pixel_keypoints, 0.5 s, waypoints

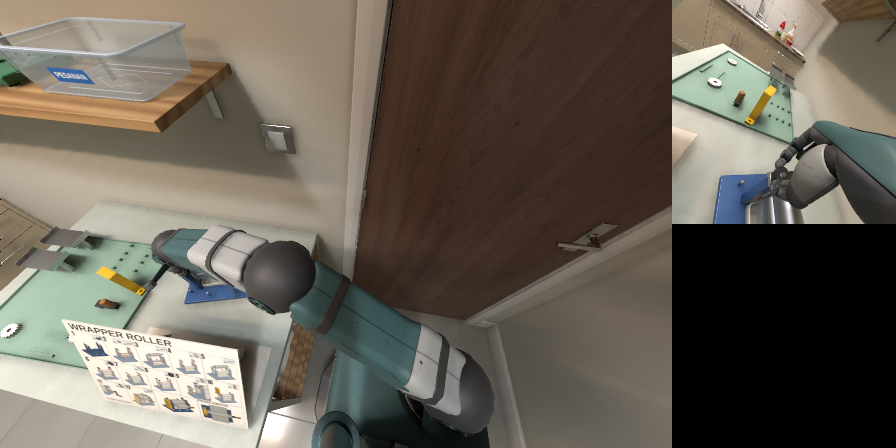R -488 149 694, -5 66 75, -86 -41 31, 6, tips 11 32 123, 19 61 125, 6 45 63. Base. Camera 803, 0 -60 -80

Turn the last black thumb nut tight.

R324533507348570504342562508t501491500i501507500m500500500 B500500500
